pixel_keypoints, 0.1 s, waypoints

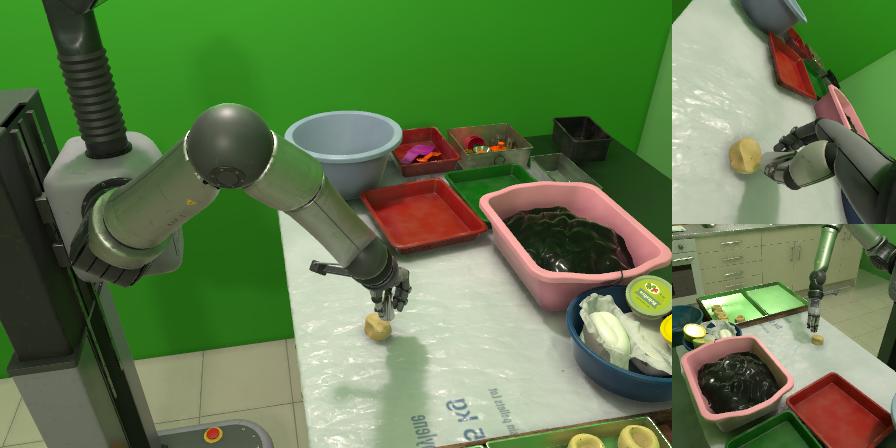R 87 144 998, 5 84 54, 52 -48 71, 17, tips 13 24 104, 18 53 105, 3 54 106, -11 48 102. Camera 739, -4 -84 -54

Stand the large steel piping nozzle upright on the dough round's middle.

R540535518538623522543612512t500505499i500498499m500498500r500501500
